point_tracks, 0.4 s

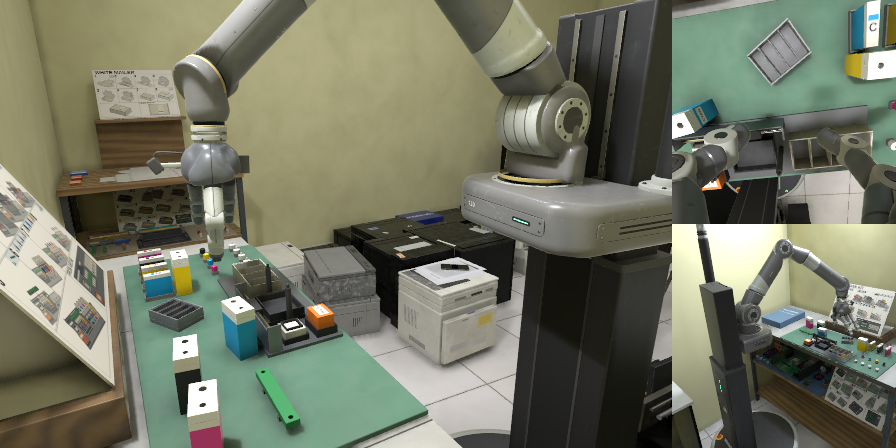R -217 30 809, -1 97 24, -28 -23 93, 67, tips 0 -46 176, 30 125 157, 0 44 178, -30 125 157. Camera 394, -3 -96 -28
0: (210.7, 172.9, 0.781)
1: (215.1, 246.2, 0.769)
2: (213.9, 233.3, 0.850)
3: (0.000, -0.046, 0.176)
4: (0.030, 0.125, 0.157)
5: (0.000, 0.044, 0.178)
6: (-0.030, 0.125, 0.157)

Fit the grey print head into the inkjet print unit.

0: (197.6, 182.0, 0.808)
1: (186.7, 252.4, 0.801)
2: (218.1, 239.5, 0.876)
6: (-0.030, 0.125, 0.156)
